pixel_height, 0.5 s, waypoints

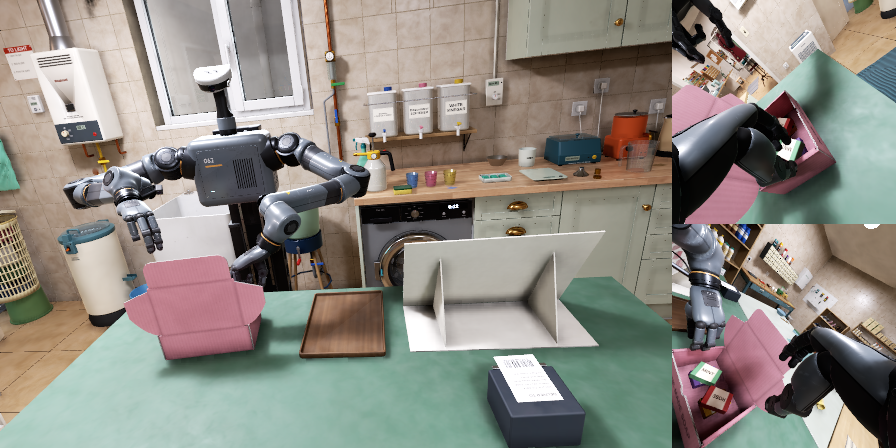R -504 336 873, 17 94 -28, 56 -33 -76, 58, tips 17 9 124, 27 84 125, 6 83 125, -13 40 67. L -285 497 889, -6 99 -10, 99 7 8, 25, tips 17 -26 123, 25 -67 124, 6 -68 124, -13 -40 66. Base. Camera 614, -4 35 94, 99 10 0

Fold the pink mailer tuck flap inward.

R158241294495527495487t500507500i500494500m500494500r500500499 L250289117500500500505t500503501i500497501m500498501r500500501 B500500500
